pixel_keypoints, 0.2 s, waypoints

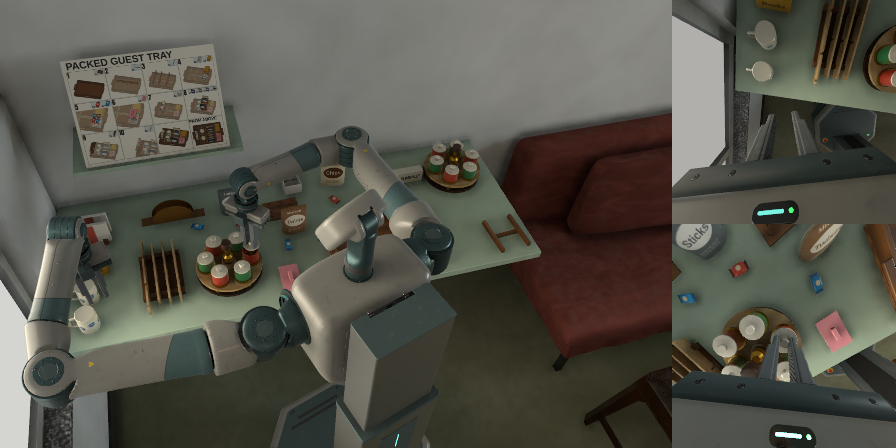R -266 55 1854, -4 65 75, 89 37 -27, 16. L -627 187 1561, -4 65 75, 84 -39 38, 30. Base. Camera 1558, 4 -66 -75

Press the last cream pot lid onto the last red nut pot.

R412487500410523500418528501 L249564500 B500500500
